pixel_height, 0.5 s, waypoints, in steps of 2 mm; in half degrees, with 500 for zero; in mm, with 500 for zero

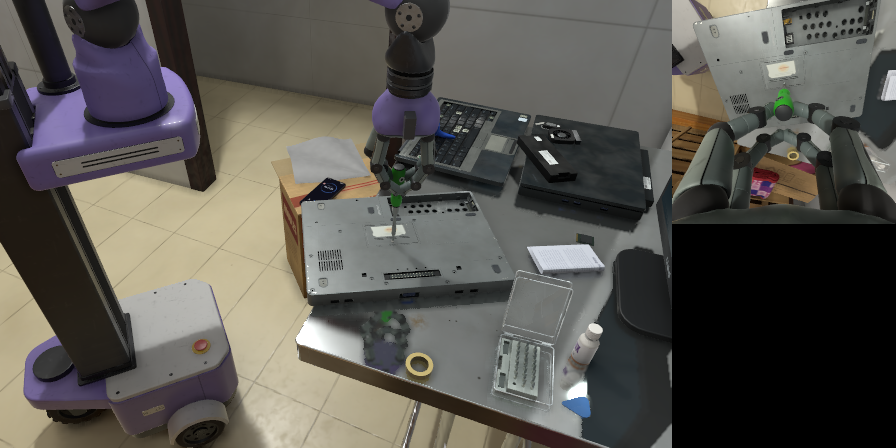R 93 432 616, -1 100 1, 100 1 -2, 13, tips 18 -14 146, 18 15 145, -18 4 145, -18 -5 145. Camera 1311, -1 64 77, 100 1 0

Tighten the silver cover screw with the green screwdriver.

R387177439500614500487t500525487i501463478m500466475r500534476
